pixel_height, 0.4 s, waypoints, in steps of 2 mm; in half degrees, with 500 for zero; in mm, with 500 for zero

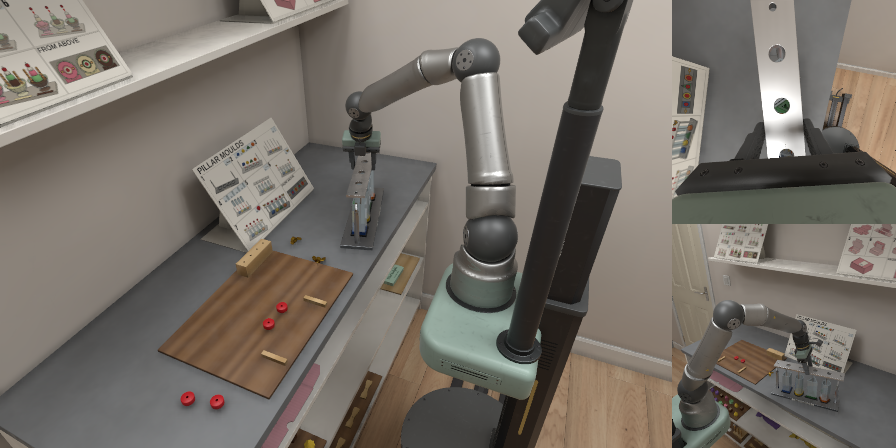R 54 659 1278, 5 96 26, 98 0 -18, 54. Camera 1671, -3 57 82, 100 5 0

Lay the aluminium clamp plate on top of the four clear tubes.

R364170497500500500490
